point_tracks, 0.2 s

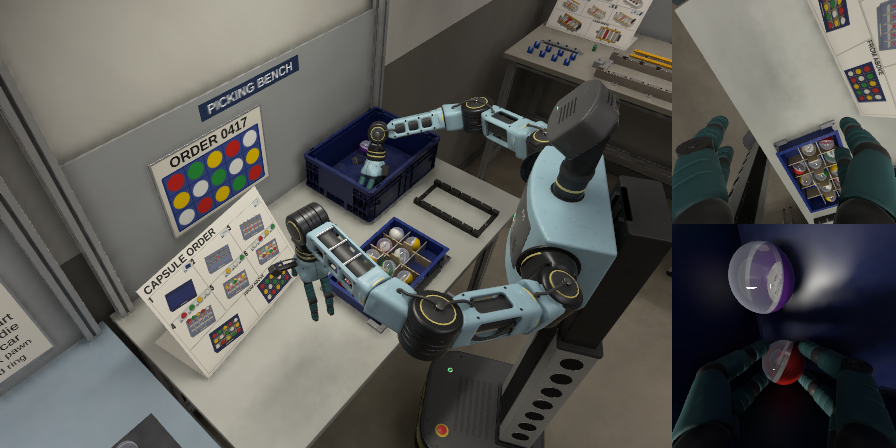R 116 -84 1619, -9 94 34, 65 -20 74, 29, tips 19 -23 131, 19 23 131, -19 23 131, -19 -23 131. L -55 152 1115, 0 69 72, -40 -66 64, 112, tips 19 66 131, 19 -66 131, -19 -66 131, -19 66 131. Base. Camera 1160, 0 -69 -72
0: (374.0, 162.5, 1.579)
1: (365.4, 199.1, 1.601)
2: (374.2, 196.6, 1.638)
3: (0.019, -0.023, 0.131)
4: (0.019, 0.023, 0.131)
5: (-0.019, 0.023, 0.131)
6: (-0.019, -0.023, 0.131)
10: (308.9, 255.5, 1.029)
11: (300.9, 268.6, 1.157)
12: (322.0, 311.7, 1.073)
13: (0.019, 0.066, 0.131)
14: (0.019, -0.066, 0.131)
15: (-0.019, -0.066, 0.131)
16: (-0.019, 0.066, 0.131)
base: (0.000, 0.000, 0.000)

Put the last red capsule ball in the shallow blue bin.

0: (374.7, 156.2, 1.567)
1: (367.4, 192.9, 1.594)
2: (373.6, 191.2, 1.620)
3: (0.019, -0.014, 0.129)
4: (0.019, 0.010, 0.127)
5: (-0.019, 0.009, 0.127)
6: (-0.019, -0.010, 0.127)
10: (309.0, 255.5, 1.029)
11: (301.0, 268.5, 1.157)
12: (322.0, 311.7, 1.073)
15: (-0.019, -0.065, 0.131)
